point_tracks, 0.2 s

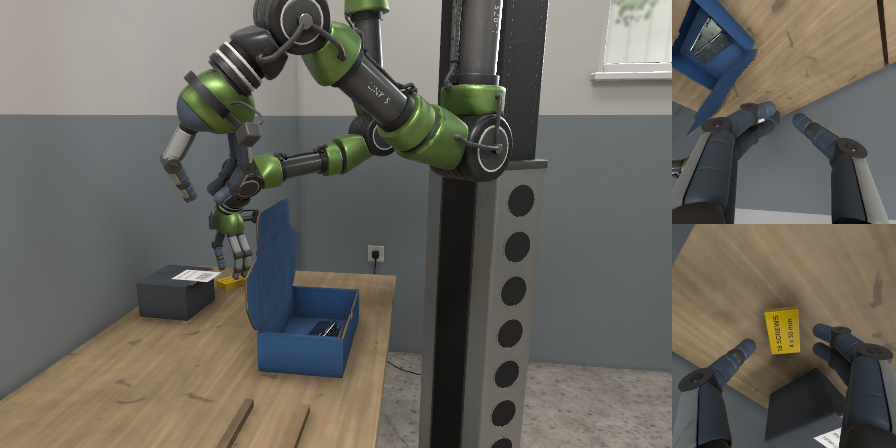R -250 104 1132, 1 98 22, 69 16 -71, 63, tips 0 -41 146, 12 39 147, -12 40 147. L -169 -45 613, -28 81 51, -80 10 -59, 18, tips 0 18 146, 12 -17 147, -12 -17 147. Base. Camera 396, 0 -98 -22
0: (226.9, 217.4, 1.106)
1: (220.7, 263.1, 1.162)
2: (239.3, 270.9, 1.103)
3: (0.000, -0.041, 0.146)
4: (0.012, 0.039, 0.147)
5: (-0.012, 0.040, 0.147)
10: (217.4, 99.9, 0.552)
11: (188.8, 189.0, 0.602)
12: (217.6, 187.3, 0.625)
13: (0.000, 0.018, 0.146)
14: (0.012, -0.017, 0.147)
15: (-0.012, -0.017, 0.147)
base: (0.000, 0.000, 0.000)

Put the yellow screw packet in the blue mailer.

0: (227.3, 225.6, 1.111)
1: (220.8, 270.7, 1.167)
2: (239.7, 278.9, 1.108)
3: (0.000, -0.042, 0.146)
10: (217.3, 99.9, 0.552)
11: (188.8, 189.1, 0.602)
12: (217.5, 187.3, 0.625)
